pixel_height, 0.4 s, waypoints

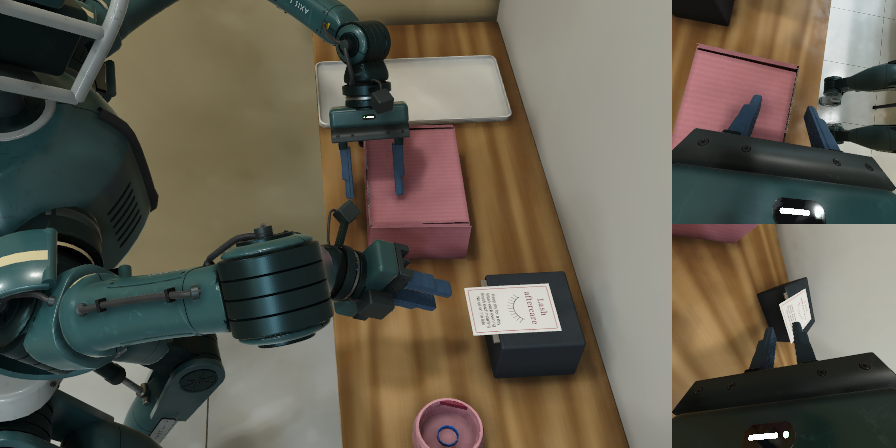R 126 904 670, 86 49 14, 50 -86 -3, 24. L 56 923 879, 9 81 -58, -100 8 -3, 61. Base. Camera 1007, 0 75 66, 100 0 0

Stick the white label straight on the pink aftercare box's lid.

R437298101494497501500 L373188081500500500501 B500500500
